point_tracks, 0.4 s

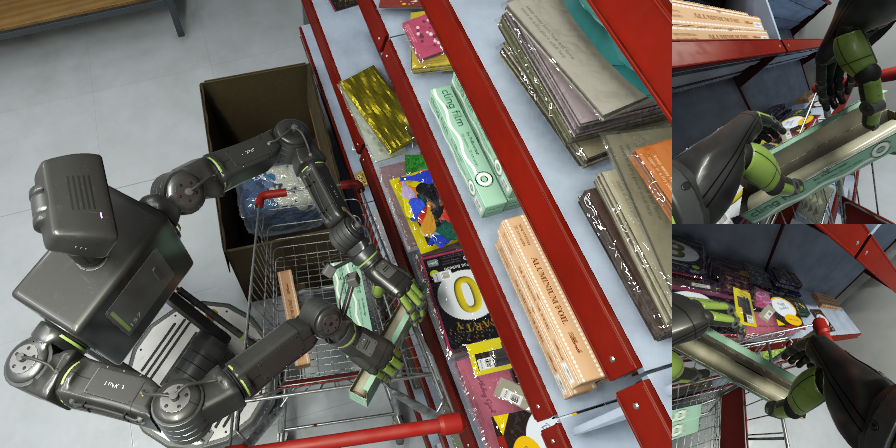R 89 279 1267, 9 39 92, 89 37 -25, 70, tips 15 4 125, 21 89 125, 4 89 125, -12 90 122, -27 92 108. L 145 211 1340, 26 85 46, -75 -12 65, 76, tips 15 -1 124, 21 -92 126, 4 -93 125, -13 -93 122, -27 -93 108. Camera 2256, -2 -46 -89
0: (374.3, 340.7, 1.157)
1: (357.4, 342.9, 1.278)
2: (395.2, 360.8, 1.256)
3: (0.015, 0.004, 0.125)
4: (0.021, 0.089, 0.125)
5: (0.004, 0.089, 0.125)
6: (-0.012, 0.090, 0.122)
7: (-0.027, 0.092, 0.108)
10: (386.5, 272.6, 1.285)
11: (381.5, 310.2, 1.372)
12: (415.7, 319.7, 1.309)
13: (0.015, -0.001, 0.124)
14: (0.021, -0.092, 0.126)
15: (0.004, -0.093, 0.125)
16: (-0.013, -0.093, 0.122)
17: (-0.027, -0.093, 0.108)

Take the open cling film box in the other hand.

0: (378.2, 342.6, 1.212)
1: (362.2, 345.0, 1.334)
2: (398.5, 362.5, 1.310)
4: (0.021, 0.090, 0.126)
5: (0.004, 0.090, 0.125)
7: (-0.027, 0.092, 0.109)
10: (386.7, 272.5, 1.285)
11: (381.6, 310.4, 1.371)
12: (415.6, 319.9, 1.308)
13: (0.015, -0.001, 0.125)
17: (-0.028, -0.094, 0.107)
